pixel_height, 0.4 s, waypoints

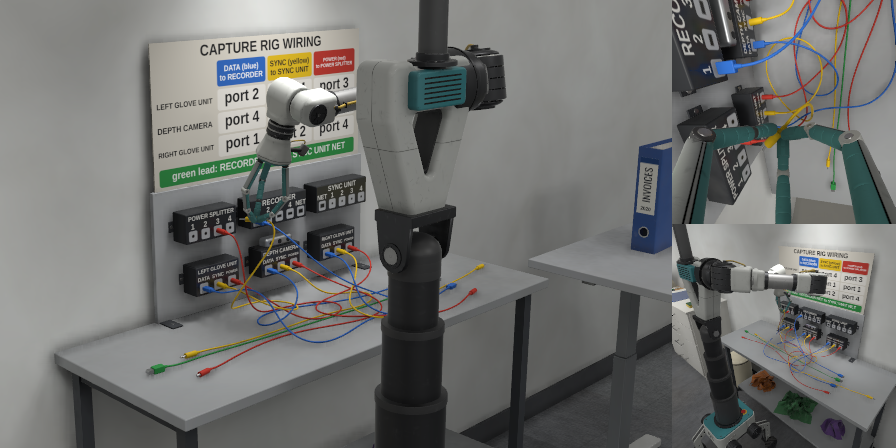R -176 595 2259, -26 96 10, 16 14 -98, 4, tips 0 -16 198, 3 1 195, -6 2 198. Base. Camera 843, 0 26 97, 100 -1 0

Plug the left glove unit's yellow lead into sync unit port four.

R293209247501524499510t500525491i489482492m512488494 B500499500
